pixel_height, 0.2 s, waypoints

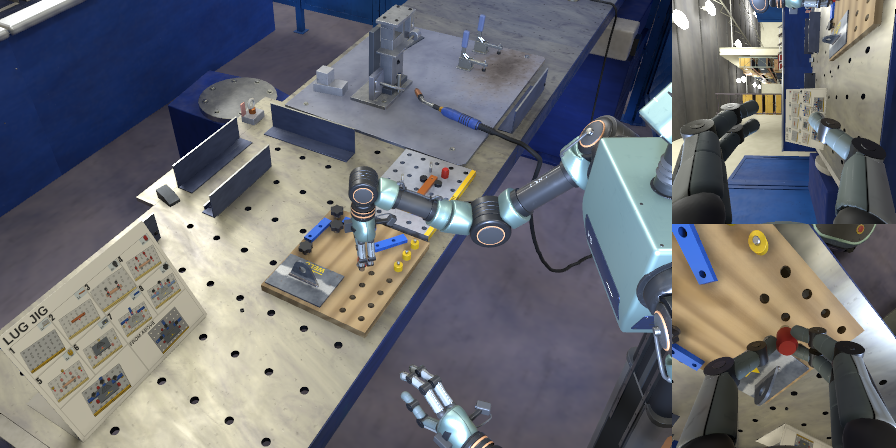R 32 1170 1164, -1 100 1, 23 1 -97, 14, tips 0 -15 144, 12 15 146, -12 17 146. L 106 1027 682, -63 -2 77, -5 100 -2, 55, tips 0 37 145, 12 -35 146, -12 -35 146. Base. Camera 1283, -2 67 74, 100 3 0

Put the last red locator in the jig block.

R362256114500500500486t500517493i500486495m500485494 L410386257500500500501i500500500m500500500 B518501494
